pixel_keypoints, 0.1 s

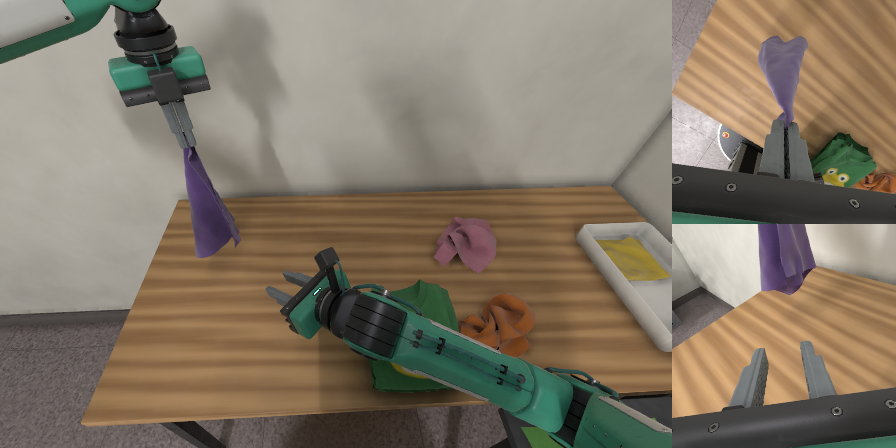R -98 110 581, -72 -14 68, 62 -56 55, 32. L -238 -136 506, 1 70 71, 87 -35 34, 2. Base. Head -3 46. Camera 1432, 0 -70 -72

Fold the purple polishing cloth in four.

R488626494432606499453578497 L318249499355367499344373499 B500500500
